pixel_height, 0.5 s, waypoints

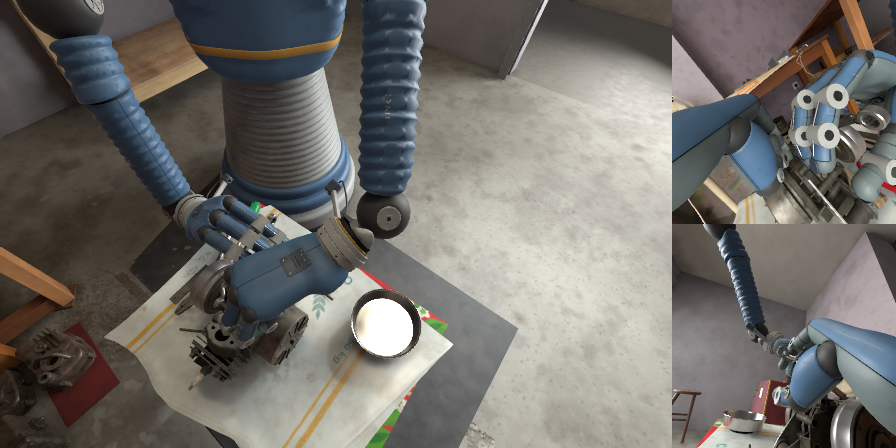R -110 564 333, 85 29 -45, 11 -92 -39, 41, tips 26 41 198, 38 109 200, 7 108 200, -22 108 194. L -155 579 198, -39 90 -21, 78 44 45, 0, tips 37 -70 129, 34 -66 194, 10 -70 120, -18 -65 106. Camera 722, 1 82 57, 100 -1 0

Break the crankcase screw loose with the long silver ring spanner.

R286239164495493500499t501501500i499499500m500500500r500500500 L252318120500500498500t501499499i501504498m500500500r500500500
